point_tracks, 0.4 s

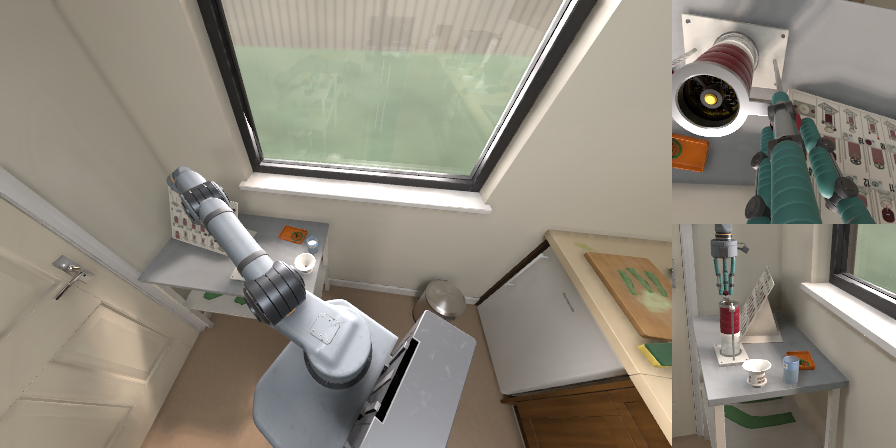R -483 61 934, 0 67 74, -73 50 -46, 28. Base. Camera 989, 0 -67 -75
0: (207.1, 217.9, 0.845)
1: (224.7, 234.6, 0.945)
2: (213.6, 240.7, 0.923)
base: (0.000, 0.000, 0.000)

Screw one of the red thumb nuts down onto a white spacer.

0: (207.4, 217.6, 0.846)
1: (221.0, 232.0, 0.954)
2: (217.9, 243.1, 0.915)
